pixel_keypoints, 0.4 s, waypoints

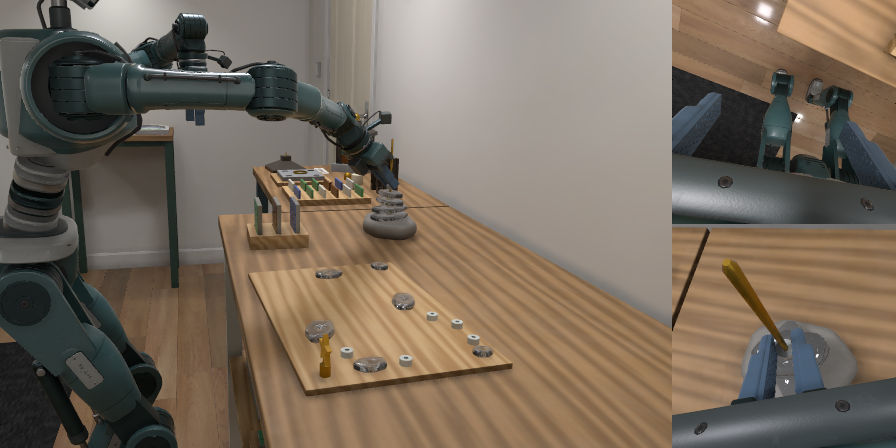R 125 -97 1449, 57 60 56, 56 22 -80, 15. L -339 -254 1504, -2 97 25, 40 24 -89, 110. Base. Camera 387, 2 -97 -25

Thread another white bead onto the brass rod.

R524391501550441497555443506 L357264500 B500500500
